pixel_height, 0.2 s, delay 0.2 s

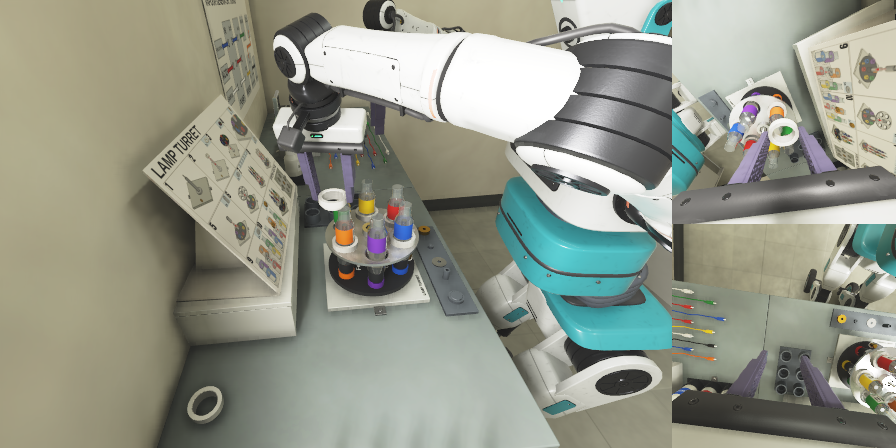R 100 300 886, 1 100 0, 7 0 -100, 60. L -20 294 511, 7 94 33, -98 0 20, 53. Base. Camera 547, -3 58 81, 100 5 0

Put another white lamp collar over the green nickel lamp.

R376124247500500500500 L339172253500524499490 B500500500
